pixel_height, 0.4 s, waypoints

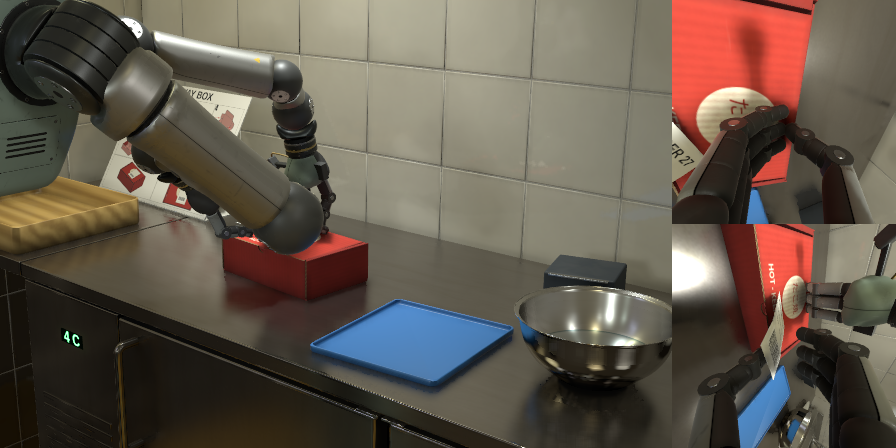R -145 485 1718, 62 62 48, 43 -78 45, 30, tips 0 -26 144, 23 23 147, 0 22 146, -23 22 147. L -35 539 1866, 18 97 14, 68 -23 69, 0, tips 0 10 144, 23 -4 145, 0 -5 146, -23 -3 146. Base. Camera 632, 0 28 96, 100 0 0

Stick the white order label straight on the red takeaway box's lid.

R278217166499483505506t500497501i500502500m500502500r500502500 L316224090500500500500t500498499i500499501m500499500r500499501 B500500500
